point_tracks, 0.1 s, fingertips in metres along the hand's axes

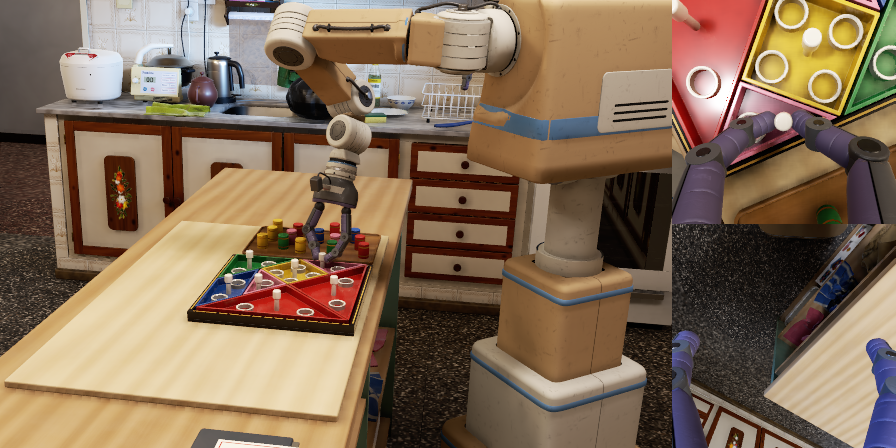R 357 -325 1856, -2 95 31, -89 12 -45, 126, tips 0 -74 146, 0 74 147. L -25 58 1546, -21 98 -5, -86 -16 49, 9, tips 0 13 146, 0 -13 147. Base. Camera 1430, 3 -95 -31
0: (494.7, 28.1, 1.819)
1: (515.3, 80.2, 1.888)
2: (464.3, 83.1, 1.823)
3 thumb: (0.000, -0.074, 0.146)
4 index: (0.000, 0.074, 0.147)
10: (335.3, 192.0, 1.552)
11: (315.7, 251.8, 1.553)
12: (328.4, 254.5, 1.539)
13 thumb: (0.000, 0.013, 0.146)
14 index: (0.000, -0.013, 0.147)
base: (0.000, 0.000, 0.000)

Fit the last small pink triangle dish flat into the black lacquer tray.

0: (494.6, 28.1, 1.819)
1: (515.3, 80.2, 1.888)
2: (464.3, 83.2, 1.823)
10: (335.3, 191.3, 1.551)
11: (314.4, 250.8, 1.554)
12: (329.7, 254.0, 1.537)
13 thumb: (0.000, 0.017, 0.146)
14 index: (0.000, -0.017, 0.147)
